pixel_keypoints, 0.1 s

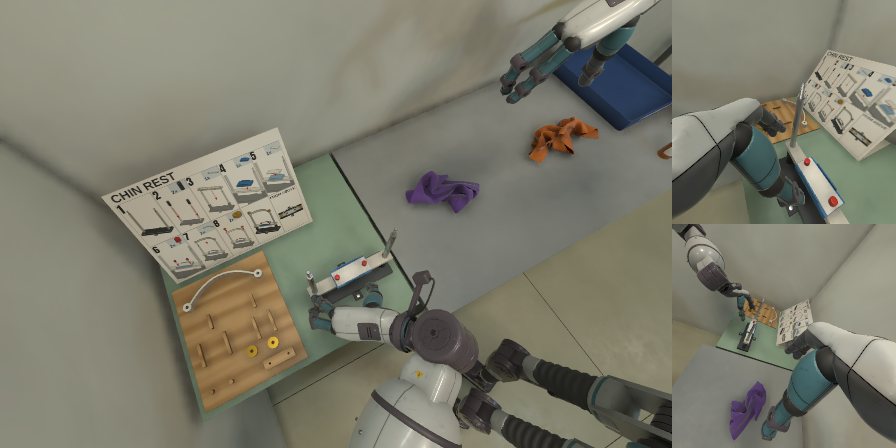R 383 -249 543, 2 41 91, -98 21 -7, 119, tips 21 -14 152, 30 130 154, 6 130 155. L 19 162 679, -17 -16 97, 95 -27 12, 107, tips 22 5 153, 33 -122 156, 9 -124 154. Base. Camera 837, -2 -40 -91

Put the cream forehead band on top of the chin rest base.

R764187500t500500500i500500500m500500500 L512650492527608494478621498t500489500i501505498m500511500 B500500500
